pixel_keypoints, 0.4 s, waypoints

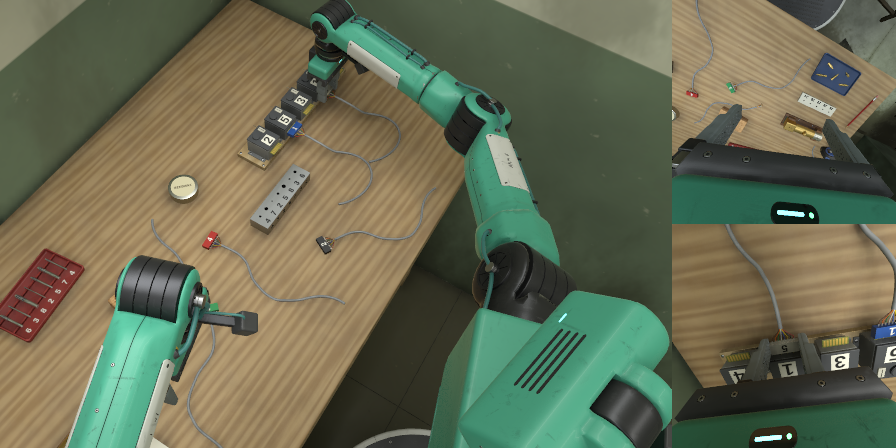R -19 -307 1495, -6 50 86, -52 72 -46, 37. L -204 179 888, -6 50 86, -26 83 -50, 110. Base. Camera 1184, 6 -50 -86

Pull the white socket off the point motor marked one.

R496243500498290498487309501 L337645500332762500368630500 B500500500
